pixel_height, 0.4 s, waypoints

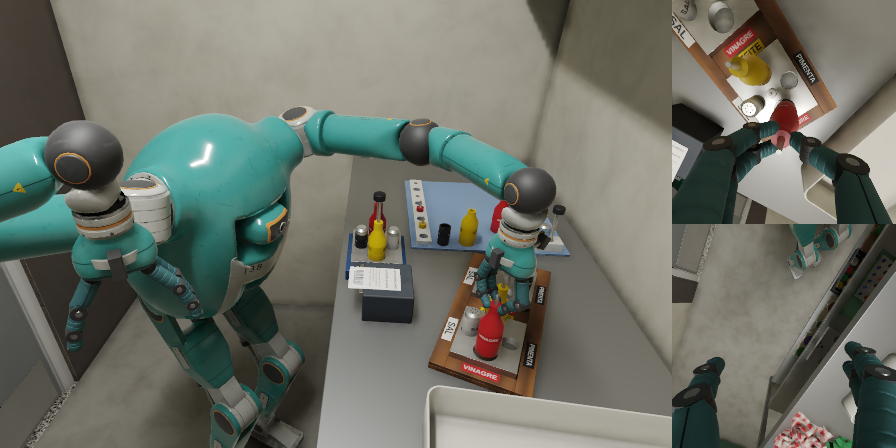R -260 421 437, 0 100 0, 89 0 46, 126, tips 0 -75 146, 12 74 147, -12 74 147. L 292 550 616, 0 100 4, 44 4 -90, 9, tips 0 13 143, 12 -13 145, -12 -13 146. Base. Camera 707, 0 53 85, 100 0 0

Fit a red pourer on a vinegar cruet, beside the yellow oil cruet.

R136321286 L495308146501500500491t500462473i500534480m500534480 B500500500
